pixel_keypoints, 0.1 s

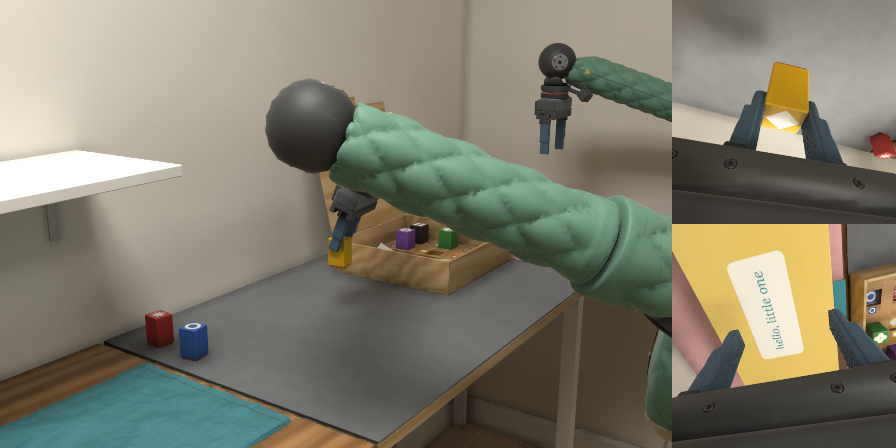R 538 -192 1923, 1 97 25, -60 21 -77, 84. L 9 36 1541, -32 86 40, -48 22 -85, 35. Base. Camera 564, -1 -97 -25

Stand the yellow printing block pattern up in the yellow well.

R716311500 L537439527512520530523512524 B500500500
